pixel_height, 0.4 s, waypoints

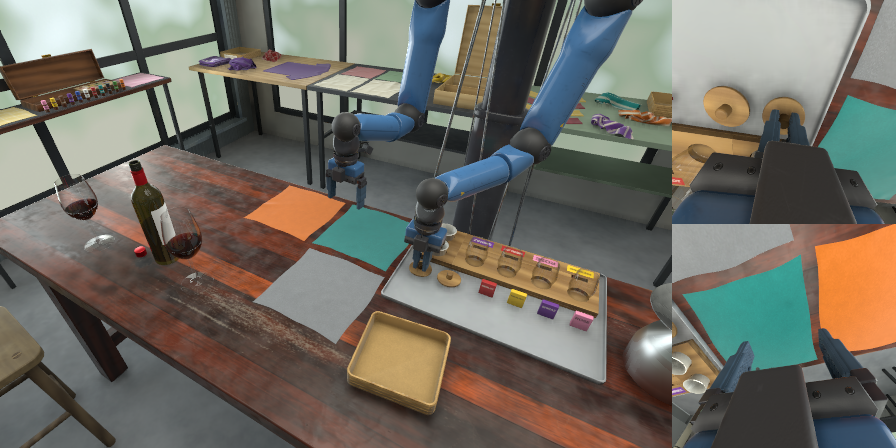R 22 598 953, 0 100 0, -80 0 60, 94. L 224 693 764, 0 100 0, -86 0 51, 15. Base. Camera 724, -1 59 81, 100 1 0

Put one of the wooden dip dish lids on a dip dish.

R345198125 L421260043501499500494
